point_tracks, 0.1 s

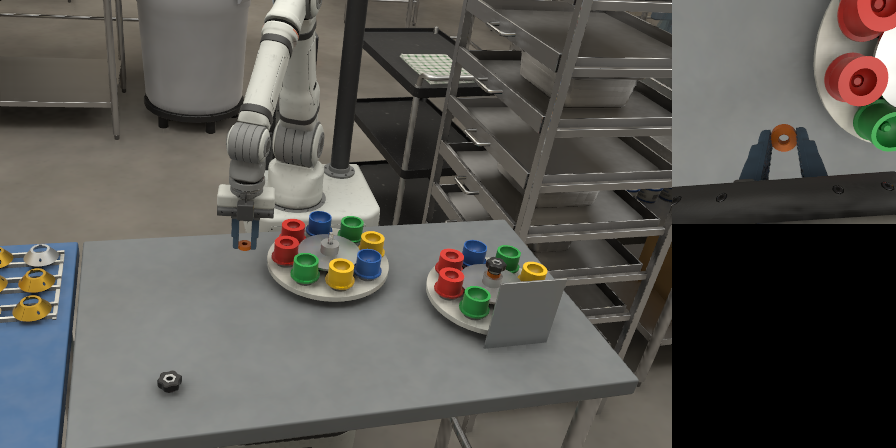R -187 37 1446, -10 85 52, 99 5 10, 25. Base. Camera 912, 10 -85 -52
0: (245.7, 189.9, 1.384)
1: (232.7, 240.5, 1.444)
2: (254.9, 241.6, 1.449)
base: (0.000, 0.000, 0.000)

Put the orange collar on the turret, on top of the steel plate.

0: (273.9, 182.3, 1.401)
1: (261.7, 232.8, 1.461)
2: (279.9, 233.5, 1.465)
